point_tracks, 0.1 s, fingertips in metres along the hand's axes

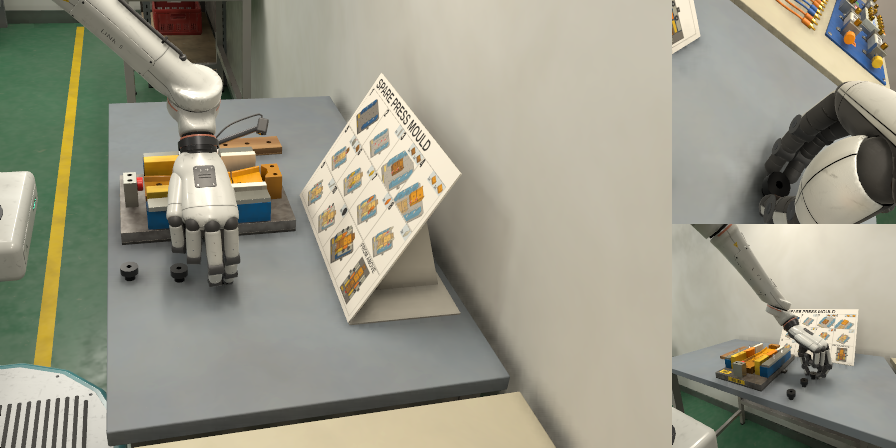R -196 73 1247, -6 87 50, 24 50 -83, 22, tips 22 44 177, 34 86 179, 9 88 178, -14 57 94, -30 55 84. Base. Camera 750, 6 -85 -52
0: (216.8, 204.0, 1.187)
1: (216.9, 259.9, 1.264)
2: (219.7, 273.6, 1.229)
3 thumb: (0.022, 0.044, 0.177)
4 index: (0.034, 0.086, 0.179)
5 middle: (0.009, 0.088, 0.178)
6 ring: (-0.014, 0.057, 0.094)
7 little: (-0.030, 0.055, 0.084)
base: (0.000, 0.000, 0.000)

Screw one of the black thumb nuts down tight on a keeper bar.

0: (217.0, 204.2, 1.187)
1: (217.5, 262.8, 1.257)
2: (219.2, 270.9, 1.236)
3 thumb: (0.023, 0.055, 0.174)
4 index: (0.033, 0.081, 0.176)
5 middle: (0.009, 0.082, 0.176)
6 ring: (-0.014, 0.057, 0.090)
7 little: (-0.030, 0.056, 0.080)
